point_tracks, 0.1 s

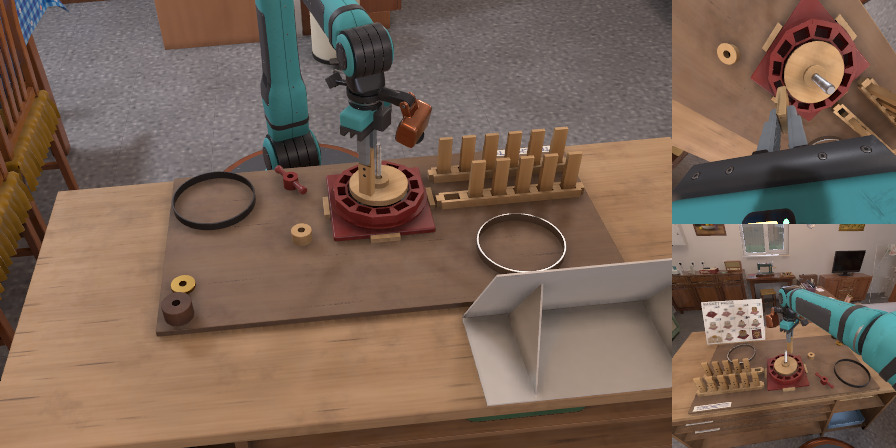R 60 -132 1436, 5 75 66, 54 -58 61, 11. Camera 1049, -4 -75 -66
0: (365.0, 101.1, 1.357)
1: (362.0, 158.5, 1.427)
2: (370.3, 150.2, 1.446)

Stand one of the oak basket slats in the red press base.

0: (360.7, 114.3, 1.372)
1: (359.7, 169.4, 1.444)
2: (363.8, 163.6, 1.458)
